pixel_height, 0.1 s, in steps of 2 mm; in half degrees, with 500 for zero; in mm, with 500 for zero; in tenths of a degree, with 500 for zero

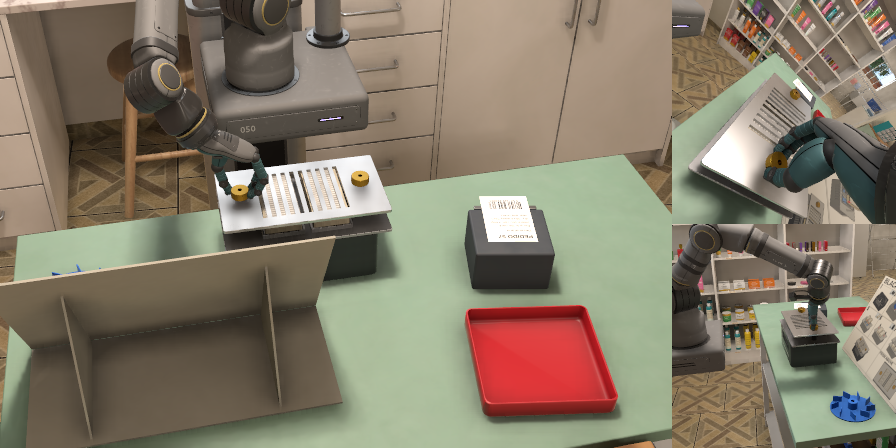R -150 827 1086, -1 100 0, 100 1 -1, 20, tips 15 22 104, 20 55 105, 6 56 105. Base. Camera 1748, 0 64 77, 100 0 0

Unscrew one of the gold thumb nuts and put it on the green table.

R238189461500423499485t498524491i498492497m499490496 B500500500
